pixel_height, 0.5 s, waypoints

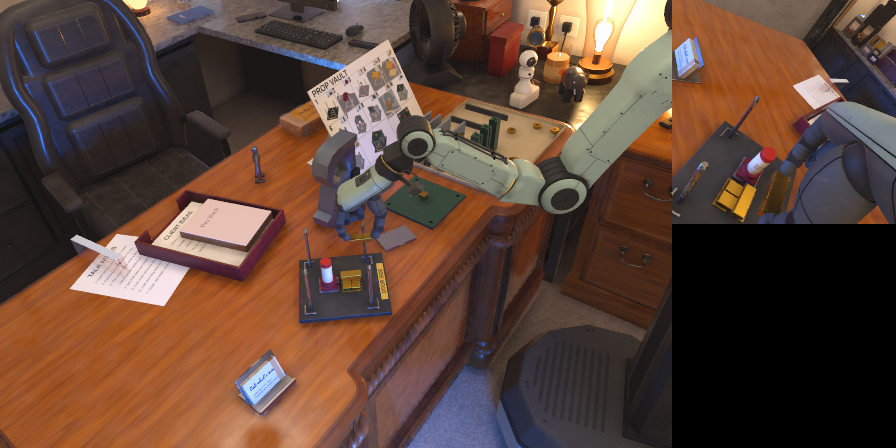R -12 819 922, -1 100 0, -100 -1 -4, 28, tips 20 23 149, 20 87 150, 8 54 76, -13 52 67. Base. Camera 983, -5 65 76, 100 8 0

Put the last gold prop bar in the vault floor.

R354270070500499500485t501511498i501491498m500500500r500500500 B500500500
